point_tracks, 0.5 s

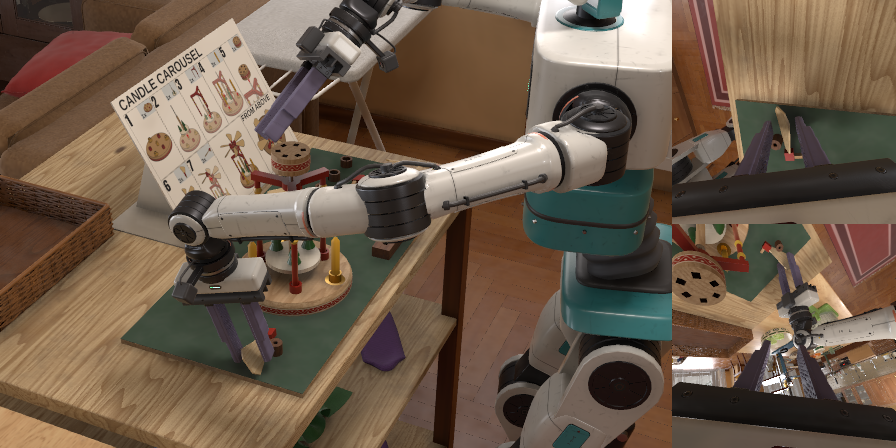R -97 -137 1634, -61 79 -6, 29 14 -95, 44. L -127 193 1700, 26 78 57, -94 7 33, 38. Base. Camera 1109, 0 -85 -53
0: (318.4, 64.6, 1.641)
1: (263.6, 127.7, 1.664)
2: (273.7, 130.6, 1.604)
10: (226.3, 291.5, 1.632)
11: (234.0, 351.0, 1.710)
12: (268.7, 349.8, 1.691)
base: (0.000, 0.000, 0.000)

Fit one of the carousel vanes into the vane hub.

0: (318.4, 64.5, 1.641)
1: (263.6, 127.7, 1.664)
2: (273.6, 130.6, 1.603)
10: (227.4, 292.7, 1.633)
11: (246.2, 351.7, 1.705)
12: (258.2, 351.3, 1.698)
